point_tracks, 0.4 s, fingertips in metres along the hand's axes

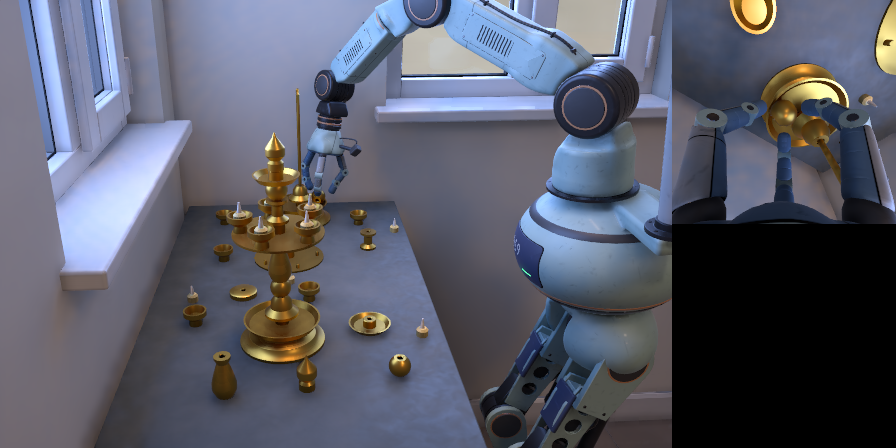R -39 -90 1677, -14 95 28, -92 -2 -40, 46, tips 0 -31 147, 27 16 146, -27 16 146. Base. Camera 648, -1 -92 -39
0: (325.9, 139.2, 1.643)
1: (331.5, 187.2, 1.690)
2: (306.9, 186.2, 1.664)
3 thumb: (0.000, -0.031, 0.147)
4 index: (0.027, 0.016, 0.146)
5 middle: (-0.027, 0.016, 0.146)
base: (0.000, 0.000, 0.000)

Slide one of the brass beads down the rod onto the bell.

0: (325.2, 144.4, 1.647)
1: (330.7, 192.2, 1.694)
2: (306.3, 191.2, 1.668)
4 index: (0.027, 0.015, 0.147)
